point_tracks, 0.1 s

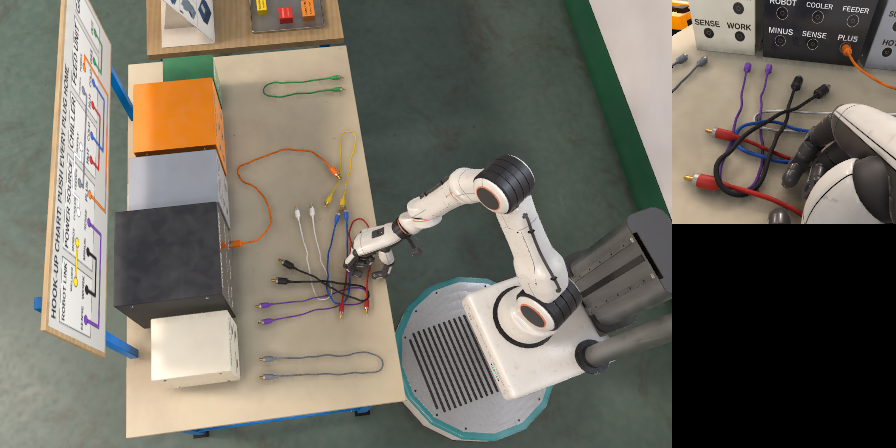R 94 162 1749, -7 77 64, -99 -11 2, 12, tips 24 43 155, 25 90 157, 9 62 105, -14 57 94, -30 56 85. Base. Camera 1683, 3 -38 -93
0: (370.1, 246.9, 1.673)
1: (370.9, 276.6, 1.749)
2: (360.6, 275.5, 1.750)
3: (0.024, 0.043, 0.155)
4: (0.025, 0.090, 0.157)
5: (0.009, 0.062, 0.105)
6: (-0.014, 0.057, 0.094)
7: (-0.030, 0.056, 0.085)
base: (0.000, 0.000, 0.000)

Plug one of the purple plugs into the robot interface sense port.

0: (370.0, 247.3, 1.675)
1: (370.7, 277.0, 1.751)
2: (360.5, 275.8, 1.752)
7: (-0.030, 0.055, 0.085)
